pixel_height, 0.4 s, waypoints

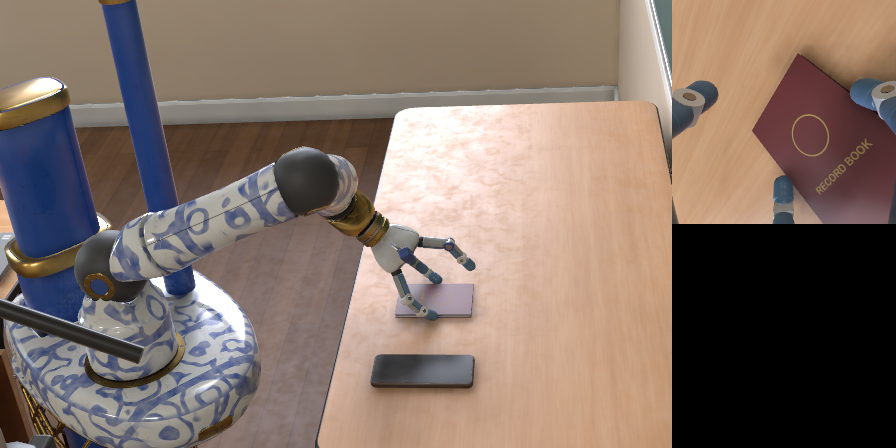R 68 1112 1619, 70 71 -11, -70 71 11, 105, tips 0 -61 147, 54 30 147, -52 29 146. Camera 1147, -6 51 86, 99 11 0

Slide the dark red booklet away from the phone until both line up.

R444284035500500500523t500488500i507511500m487514500
